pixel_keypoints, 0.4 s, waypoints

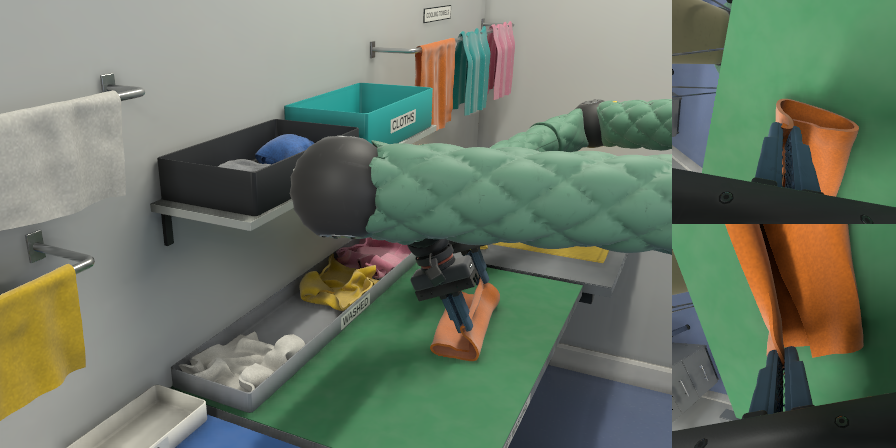R 309 115 1474, 38 91 16, -83 26 49, 4. L 237 186 1285, 40 90 16, -84 29 47, 5. Base. Camera 684, -1 -94 -34

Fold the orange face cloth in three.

R598520522630588515624593513 L574581524606662513614656515 B500500500
